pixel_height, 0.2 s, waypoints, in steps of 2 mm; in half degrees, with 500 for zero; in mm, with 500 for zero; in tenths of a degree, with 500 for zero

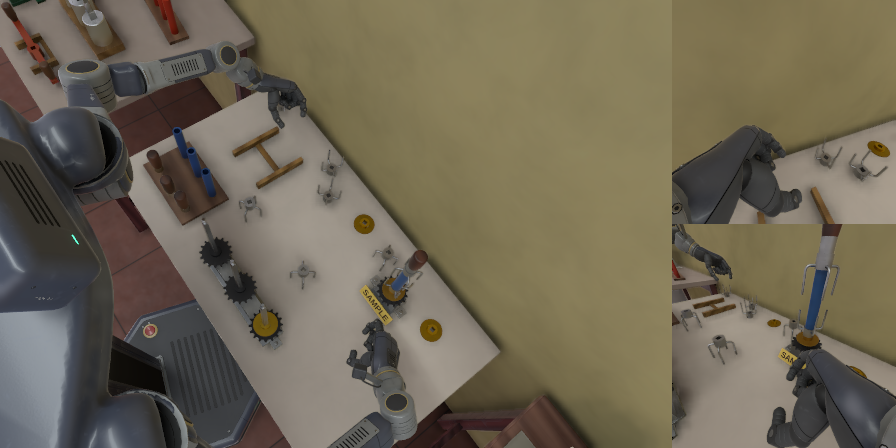R 166 1132 178, -48 84 27, 49 0 87, 25, tips 17 19 107, 17 75 107, 6 43 74, -10 40 66, -22 39 60. L -6 1073 746, 32 82 -47, -83 0 -56, 32, tips 15 -14 125, 15 -80 125, 6 -44 75, -10 -40 66, -22 -39 59. Base. Camera 1946, 9 92 38, 99 -10 0

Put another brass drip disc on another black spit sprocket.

R368342405500519500500t500500500i500500500m500500500r500500500l501500499 L291117437500500500501t500499500i500500500m500500500r500500500l500500500 B500500500
